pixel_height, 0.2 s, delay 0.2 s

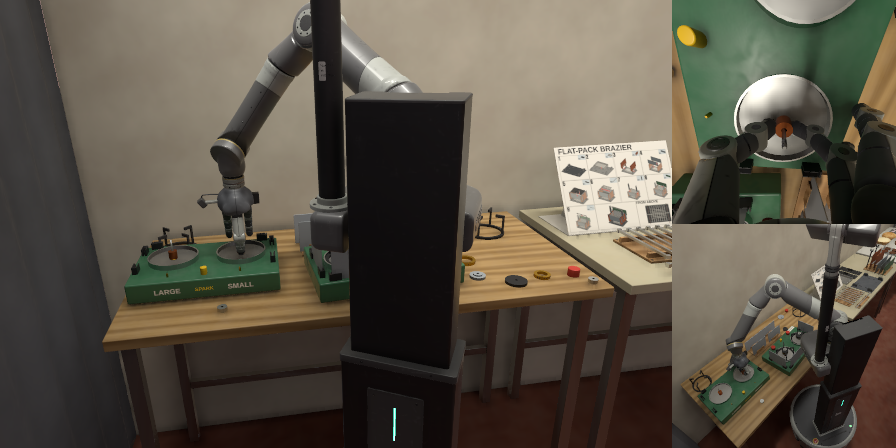R -293 562 1324, -1 100 3, -21 -3 98, 17, tips 0 -21 176, 30 97 176, 0 18 178, -30 95 176. Base. Camera 656, -1 36 93, 100 3 0

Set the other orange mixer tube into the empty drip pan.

R239243095500500500503t500498500i500501500m500502500r500500500 B500500500
